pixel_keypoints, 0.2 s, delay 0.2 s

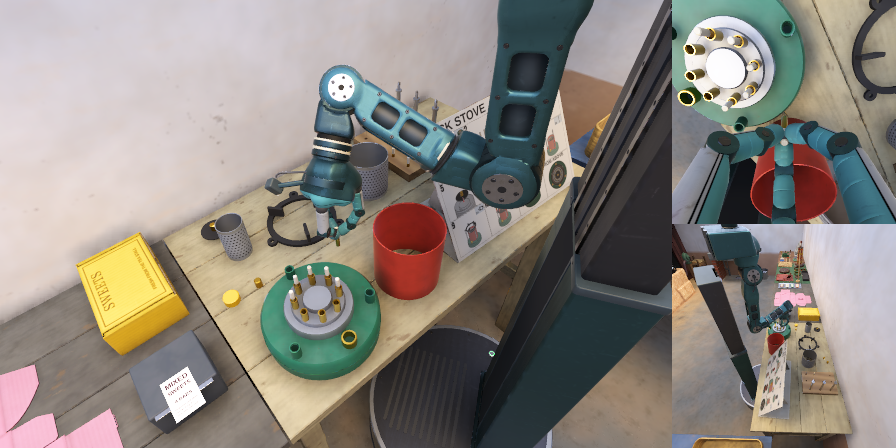R 1 9 710, 8 68 73, 39 -69 60, 2, tips 0 -9 152, 9 5 152, -8 5 152. Base. Camera 707, -9 -69 -72

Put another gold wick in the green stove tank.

R501485390506568403507557402t500511494i485492490m515491490 B500500500
